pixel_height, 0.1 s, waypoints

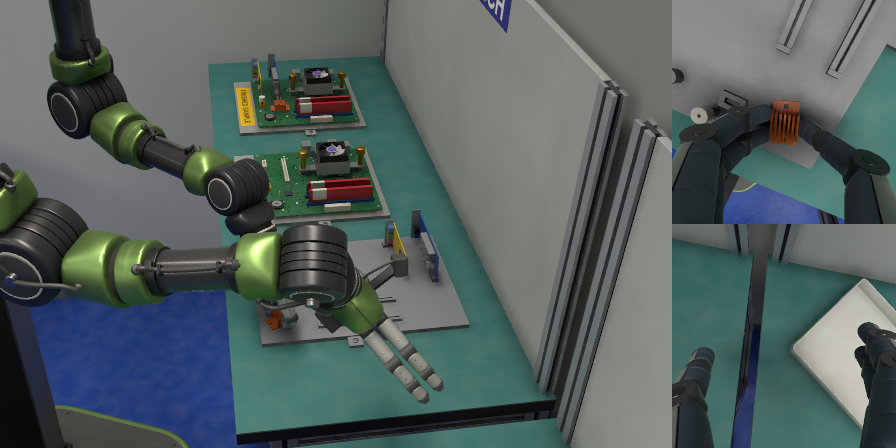R 104 754 763, 61 79 -4, 28 -26 -93, 126, tips 0 -75 146, 12 74 147, -12 74 147. L -72 902 1009, 13 98 13, 48 5 -88, 22, tips 0 20 145, 12 -19 146, -12 -19 147. Base. Camera 920, 1 58 81, 100 -2 0

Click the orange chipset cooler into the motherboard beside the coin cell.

R403356166500500500500 L280286048500499501483t500473487i500523490m500523490 B500500500
